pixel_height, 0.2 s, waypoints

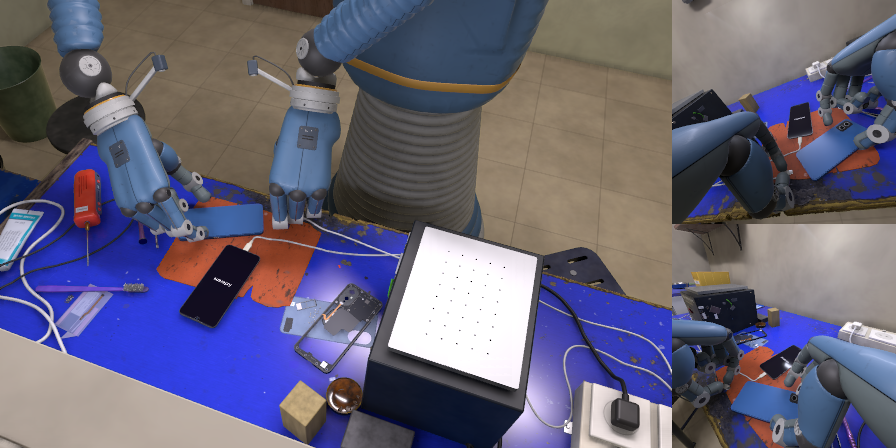R -245 793 646, 50 87 7, 11 1 -99, 38, tips 27 31 190, 27 119 192, 11 70 120, -18 64 106. L -85 810 659, -13 99 -2, 4 3 100, 0, tips 29 -59 176, 33 -88 179, 11 -72 101, -19 -69 90. Camera 829, 1 79 62, 100 -2 0

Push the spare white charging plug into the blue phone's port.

R201212037500500500501t500500500i500500500m500500500r500500500 L278215013500500501501t501496498i501505498m500500500r500500500
